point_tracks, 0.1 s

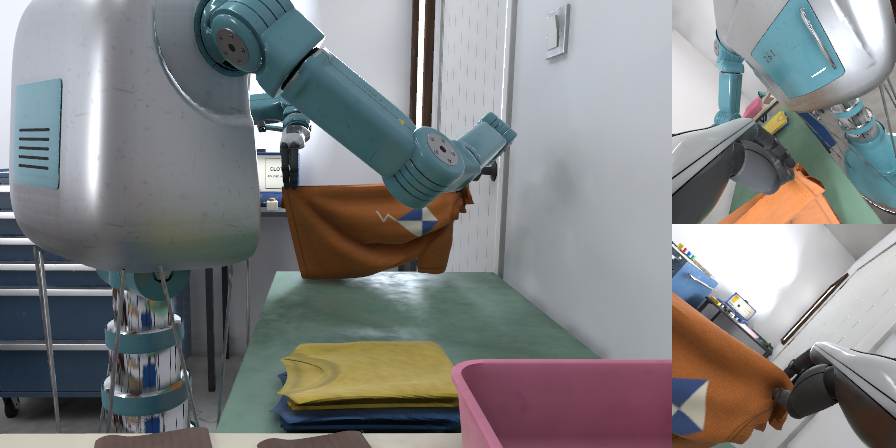R 270 -80 1242, -2 76 65, 2 -65 76, 0, tips 17 46 121, 22 59 126, 3 52 123. L -101 -87 1231, -1 100 -2, -7 2 100, 0, tips 13 -44 122, 21 -55 124, 5 -54 124. Base. Camera 1097, 1 -99 -15
0: (467.1, 139.6, 1.164)
1: (458.7, 189.3, 1.234)
2: (457.4, 183.8, 1.250)
3: (0.017, 0.046, 0.121)
4: (0.022, 0.059, 0.126)
5: (0.003, 0.052, 0.123)
10: (289.2, 127.7, 1.234)
11: (288.7, 183.2, 1.241)
12: (288.6, 182.3, 1.221)
13: (0.013, -0.044, 0.122)
14: (0.021, -0.055, 0.124)
15: (0.005, -0.054, 0.124)
base: (0.000, 0.000, 0.000)

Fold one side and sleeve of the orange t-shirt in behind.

0: (470.0, 145.3, 1.142)
1: (461.2, 195.2, 1.213)
2: (459.8, 189.5, 1.229)
3: (0.020, 0.072, 0.106)
4: (0.019, 0.032, 0.114)
5: (0.004, 0.045, 0.119)
10: (288.4, 132.1, 1.209)
11: (288.1, 188.6, 1.219)
12: (288.0, 188.0, 1.199)
13: (0.019, -0.073, 0.106)
14: (0.020, -0.033, 0.113)
15: (0.005, -0.044, 0.119)
